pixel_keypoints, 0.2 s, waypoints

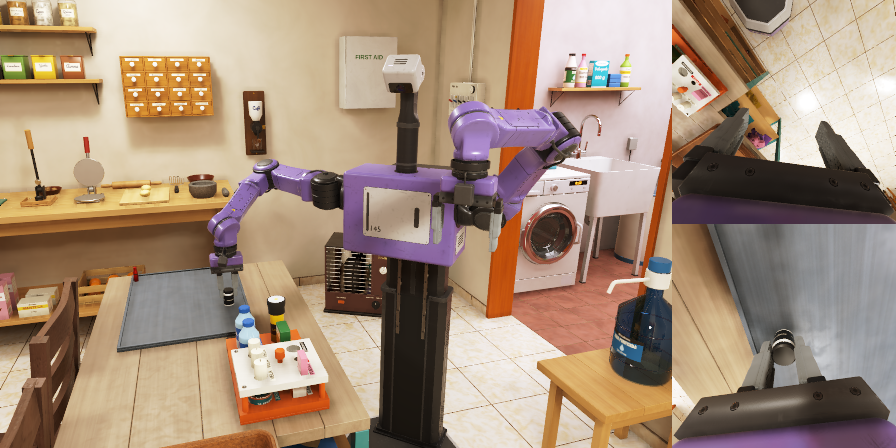R -331 209 1563, 0 96 28, -96 8 -28, 30. L 243 30 961, 0 96 29, 90 12 -42, 94. Base. Camera 1534, 0 -96 -29

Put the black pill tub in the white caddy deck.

R390534495398587494385590496 L631429500 B500500500
